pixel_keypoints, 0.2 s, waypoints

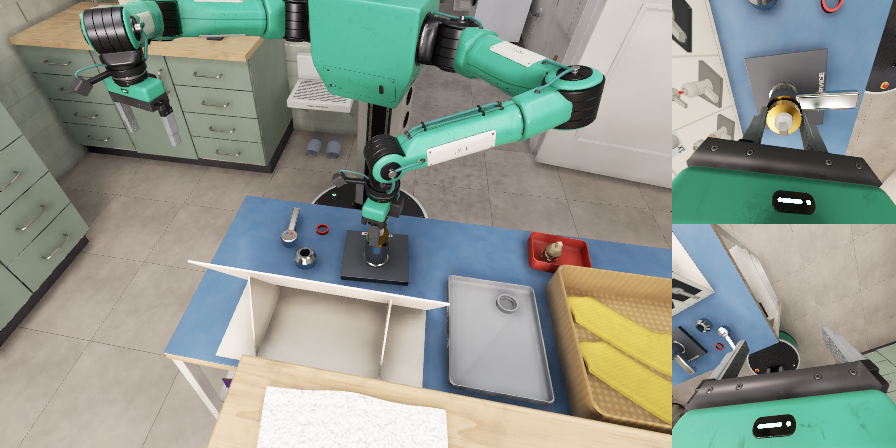R -393 -197 826, 1 69 73, -90 -31 31, 110. L 97 20 877, 2 69 72, 40 -67 63, 47. Camera 759, -1 -69 -72

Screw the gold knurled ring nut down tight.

R296282500 L545453500549503489532520512
